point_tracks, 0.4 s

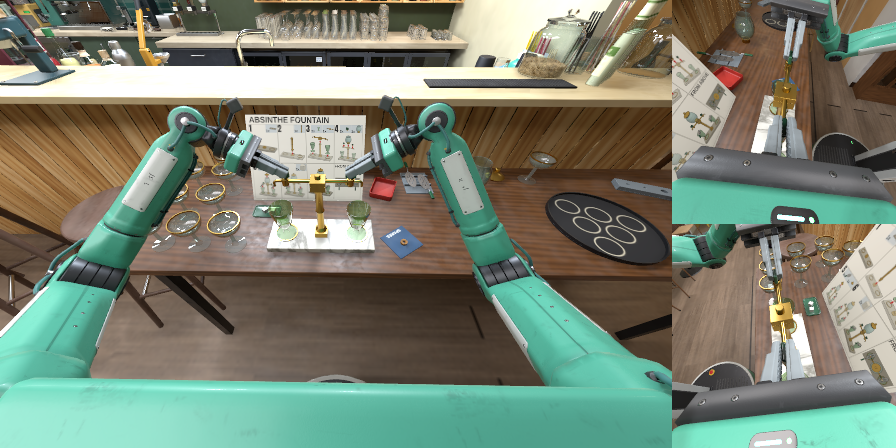R 38 -131 559, -81 38 45, 2 -75 67, 7. L -134 -132 561, 85 36 38, -2 74 -67, 7. Base. Camera 591, 0 -67 -74
0: (394.9, 144.9, 0.506)
1: (350.3, 173.9, 0.550)
2: (350.0, 167.5, 0.568)
10: (232.5, 146.9, 0.515)
11: (280.7, 173.6, 0.552)
12: (282.6, 167.3, 0.570)
base: (0.000, 0.000, 0.000)

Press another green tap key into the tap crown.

0: (393.5, 148.3, 0.513)
1: (349.8, 176.1, 0.560)
2: (349.6, 171.4, 0.573)
10: (234.2, 150.1, 0.522)
11: (281.8, 175.6, 0.561)
12: (283.2, 171.0, 0.575)
